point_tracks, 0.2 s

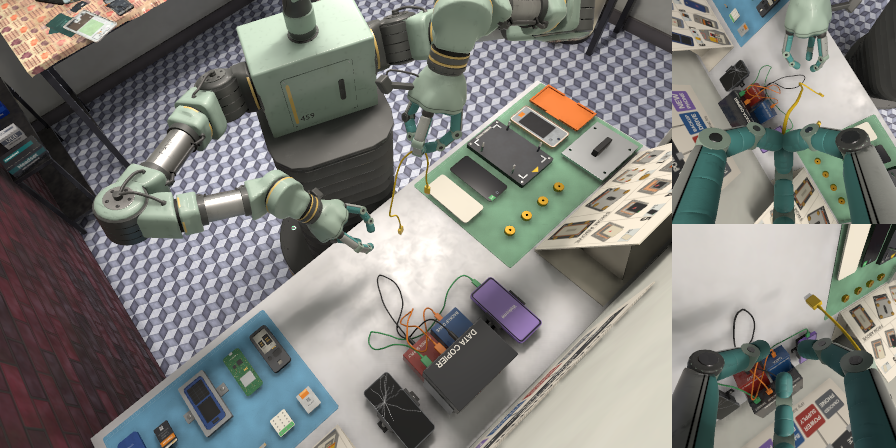R 63 32 1018, 73 38 57, 68 -29 -67, 33, tips 0 -24 147, 21 12 147, -21 12 147. L 149 -128 798, -12 74 66, -55 -60 57, 0, tips 0 6 133, 7 -5 133, -7 -4 133. Base. Camera 1873, -12 -47 -87
0: (323.1, 216.6, 0.950)
1: (354.9, 240.6, 1.036)
2: (371.9, 234.1, 1.000)
3: (0.000, -0.024, 0.147)
4: (0.021, 0.012, 0.147)
5: (-0.021, 0.012, 0.147)
10: (439.2, 85.0, 0.719)
11: (416.6, 146.7, 0.804)
12: (424.2, 152.5, 0.793)
13: (0.000, 0.006, 0.133)
14: (0.007, -0.005, 0.133)
15: (-0.007, -0.004, 0.133)
base: (0.000, 0.000, 0.000)

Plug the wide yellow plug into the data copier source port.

0: (340.5, 202.7, 0.959)
1: (370.3, 227.4, 1.046)
2: (387.9, 220.7, 1.010)
5: (-0.022, 0.013, 0.146)
10: (463.6, 81.0, 0.717)
11: (437.3, 144.4, 0.799)
12: (445.0, 150.2, 0.787)
13: (0.000, -0.004, 0.125)
14: (-0.007, 0.005, 0.121)
15: (0.006, 0.004, 0.121)
